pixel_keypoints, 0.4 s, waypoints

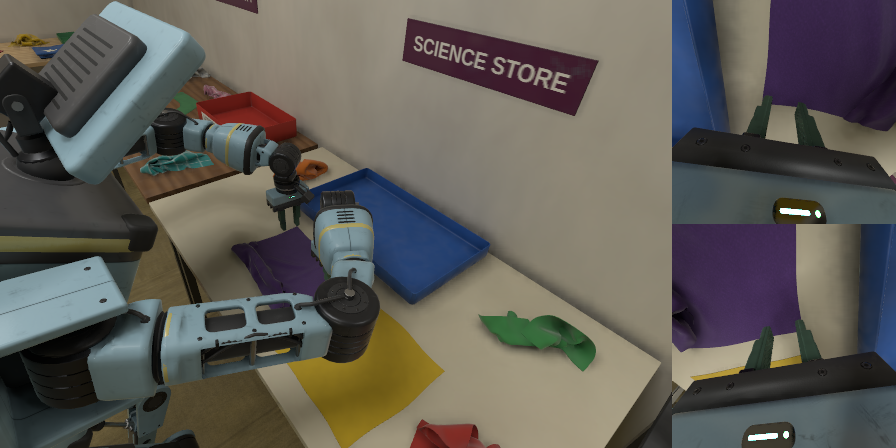R -2 126 939, -3 78 62, 84 -32 44, 31. L -135 -2 1101, -2 79 61, -84 32 -44, 32. Base. Camera 714, 2 -79 -62

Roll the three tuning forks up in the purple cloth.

R501531513 L452455514446510514462501513 B500500500
